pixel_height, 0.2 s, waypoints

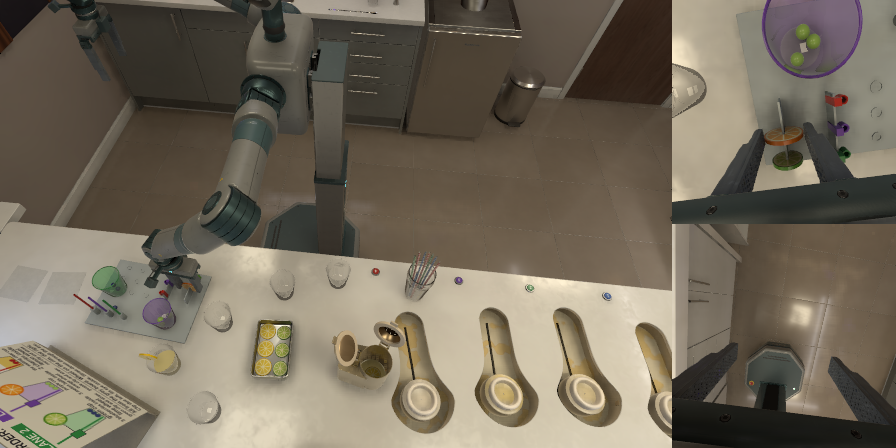R -738 805 1171, 0 100 0, 9 0 100, 128. L -455 1155 522, 0 100 0, -98 0 19, 55. Base. Camera 1202, 1 83 55, 100 -1 0

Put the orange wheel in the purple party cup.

R113063396500500500500 L189285047500500500497 B500500500
